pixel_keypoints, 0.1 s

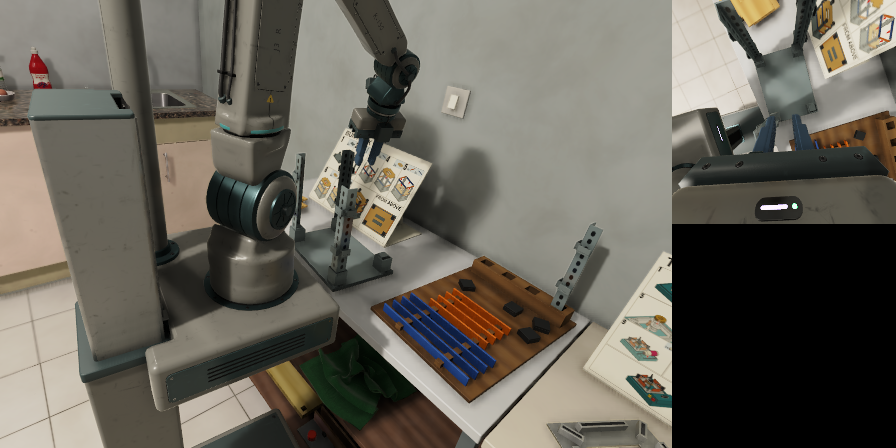R 69 -152 874, -22 69 69, 92 -8 37, 24. Base. Camera 604, 11 -88 -47

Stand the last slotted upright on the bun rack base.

R561332536538397538554398533 B500500500
